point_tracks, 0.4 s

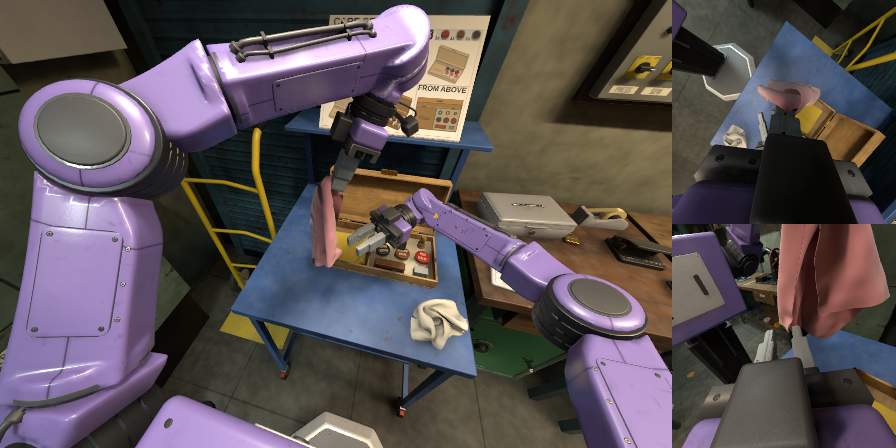R 47 47 513, -84 44 -31, -53 -59 61, 25. L 4 -78 421, -37 72 59, -18 -68 71, 2. Base. Camera 1412, 0 -72 -69
0: (395.5, 220.7, 0.550)
1: (361.5, 250.1, 0.499)
2: (350.1, 237.6, 0.526)
10: (366.0, 118.3, 0.350)
11: (336.1, 178.5, 0.429)
12: (338.3, 185.0, 0.413)
base: (0.000, 0.000, 0.000)

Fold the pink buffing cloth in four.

0: (393.6, 223.0, 0.551)
1: (358.8, 251.9, 0.502)
2: (348.8, 240.7, 0.526)
10: (366.1, 118.3, 0.350)
11: (336.1, 178.4, 0.429)
12: (338.4, 185.0, 0.413)
